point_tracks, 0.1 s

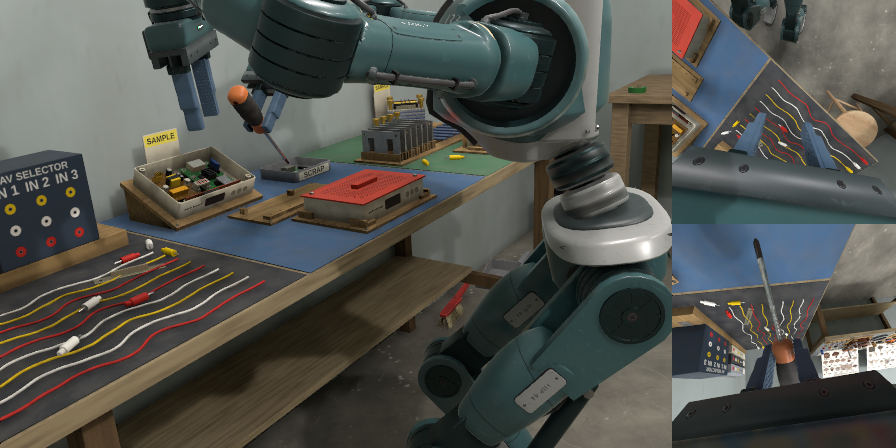R -130 -170 1097, -29 89 -36, 88 10 -46, 26. L -172 -142 835, 15 89 43, -15 45 -88, 50. Base. Camera 376, -8 -95 -31
0: (280.7, 65.9, 1.140)
1: (246.8, 122.3, 1.108)
2: (269.4, 123.1, 1.086)
10: (177.5, 17.0, 0.783)
11: (192.4, 121.0, 0.804)
12: (210.1, 104.5, 0.866)
base: (0.000, 0.000, 0.000)

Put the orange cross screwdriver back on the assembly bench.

0: (268.9, 70.4, 1.136)
1: (246.7, 130.3, 1.099)
2: (268.7, 130.1, 1.088)
10: (177.2, 21.0, 0.758)
11: (189.0, 128.3, 0.768)
12: (203.8, 116.0, 0.833)
